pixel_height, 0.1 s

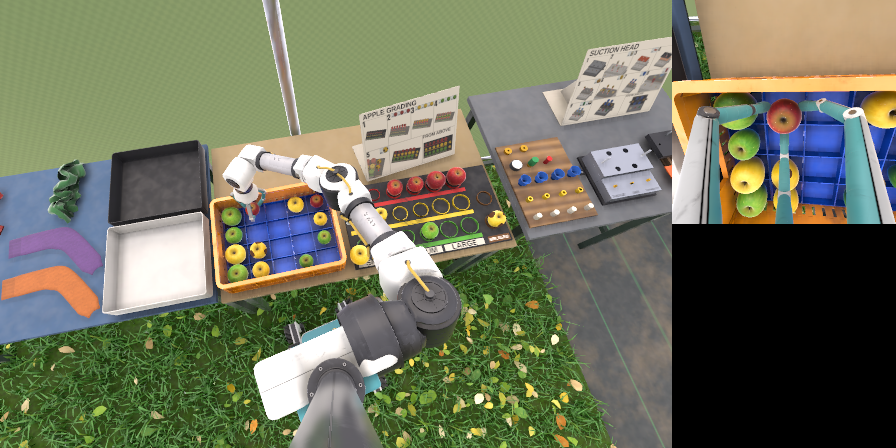R -329 1169 513, -10 99 4, 94 11 -33, 47, tips 0 -29 198, 26 15 199, -26 16 199. Base. Camera 1252, 0 93 36, 100 0 0

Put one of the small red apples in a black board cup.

R258202120499500500485t500525493i467480487m533480488 B500500500
